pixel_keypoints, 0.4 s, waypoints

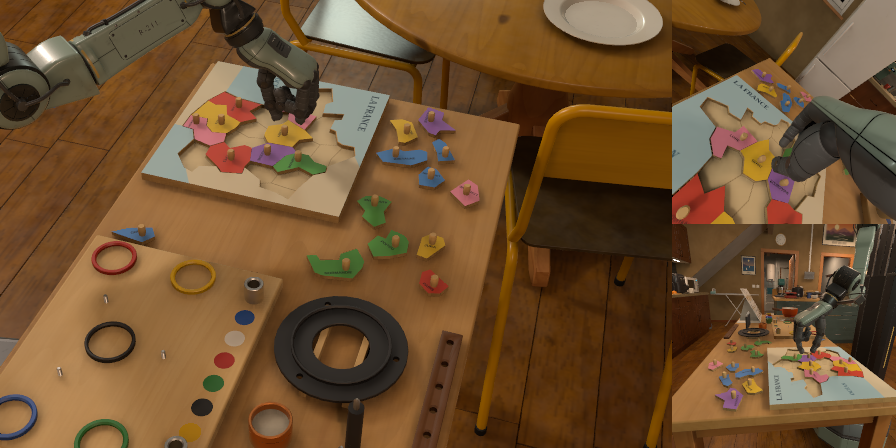R -80 -188 1576, -5 73 68, 98 18 -11, 9, tips 19 36 149, 21 76 150, 8 52 89, -14 48 79. Base. Camera 1019, 4 -73 -68

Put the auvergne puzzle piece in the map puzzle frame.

R506294457494387457510384462t500499500i500500500m500500500r500500500 B500500500
